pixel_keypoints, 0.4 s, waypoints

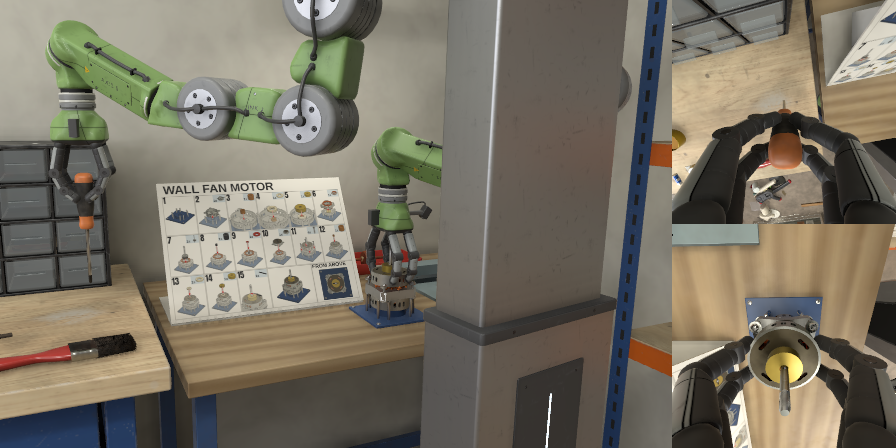R 114 100 1247, -1 98 18, 42 17 -89, 64, tips 19 -40 146, 18 40 146, -18 41 146, -18 -41 146. L -454 -54 1080, -1 98 19, 98 -3 18, 7, tips 19 13 146, 18 -11 146, -18 -10 146, -18 12 146. Base. Camera 423, 1 -98 -19

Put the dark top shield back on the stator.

R555489500546567495562580505t499528493i502458487m502458488r502543486 L244353500255454499243454500t499491497i502517493m502518491r502479490 B500500500
